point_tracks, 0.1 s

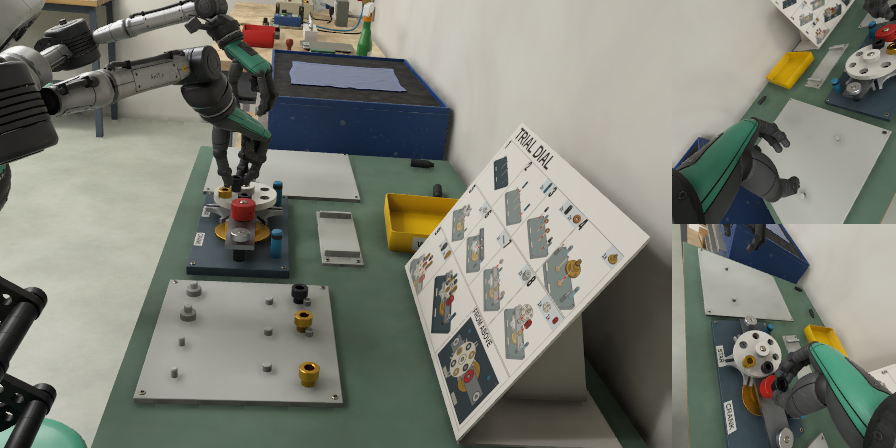R -165 -77 1118, -10 91 40, 65 -25 71, 15, tips 15 32 124, 24 62 126, 6 63 125, -10 43 56, -22 42 51. L -186 -252 1460, -8 91 40, -93 -22 31, 45, tips 15 -16 124, 24 -76 125, 6 -76 125, -10 -41 66, -21 -39 60. Base. Camera 505, 9 -91 -40
0: (237.8, 104.9, 1.069)
1: (226.7, 178.3, 1.105)
2: (242.9, 174.1, 1.130)
3: (0.015, 0.032, 0.124)
4: (0.024, 0.062, 0.126)
5: (0.006, 0.063, 0.125)
6: (-0.010, 0.043, 0.056)
7: (-0.022, 0.042, 0.051)
10: (250.2, 49.4, 1.411)
11: (235.2, 103.4, 1.470)
12: (262.0, 108.4, 1.450)
13: (0.015, -0.016, 0.124)
14: (0.024, -0.076, 0.125)
15: (0.006, -0.076, 0.125)
16: (-0.010, -0.041, 0.066)
17: (-0.021, -0.039, 0.060)
base: (0.000, 0.000, 0.000)

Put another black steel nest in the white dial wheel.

0: (230.0, 97.8, 1.113)
1: (222.7, 167.6, 1.155)
2: (232.3, 165.6, 1.168)
3: (0.018, 0.055, 0.115)
4: (0.022, 0.049, 0.121)
5: (0.005, 0.052, 0.120)
6: (-0.010, 0.043, 0.055)
10: (250.1, 49.3, 1.411)
11: (235.2, 103.4, 1.470)
12: (262.0, 108.3, 1.450)
14: (0.024, -0.077, 0.125)
15: (0.006, -0.077, 0.125)
